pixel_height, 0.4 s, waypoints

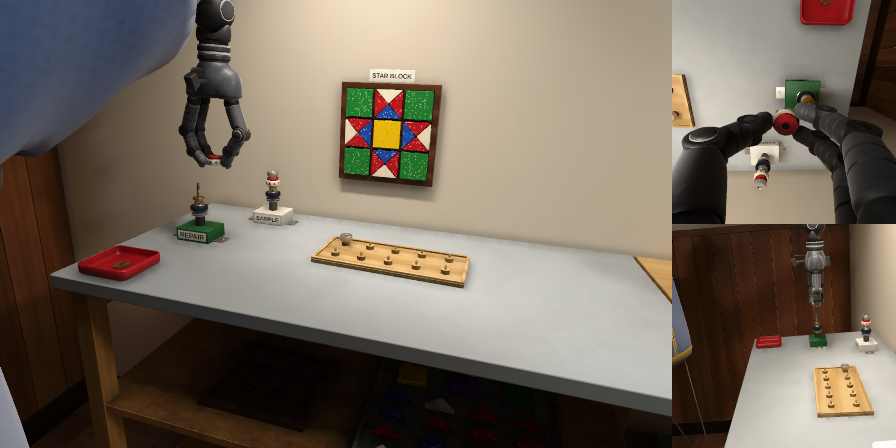R -233 154 889, -3 100 0, -94 -3 35, 22, tips 0 -23 177, 15 21 178, -15 21 179. Camera 331, 1 31 95, 100 -3 0

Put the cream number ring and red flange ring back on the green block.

R197166151501500500485t500507498i500495498m500494498
